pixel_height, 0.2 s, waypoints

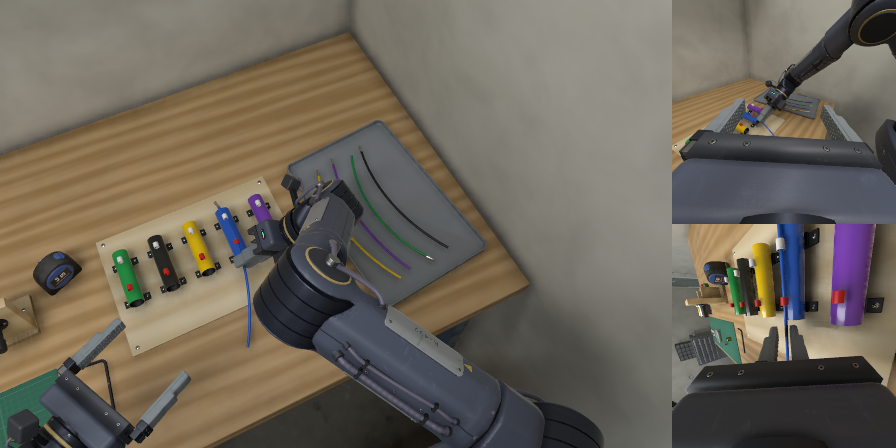R -165 940 451, -74 66 -11, 60 73 32, 16. L -246 733 216, 59 7 81, 81 -2 -59, 110. Camera 989, 0 87 49, 100 0 0

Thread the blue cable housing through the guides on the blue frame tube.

R255256071500500500524 L146354255500500500500
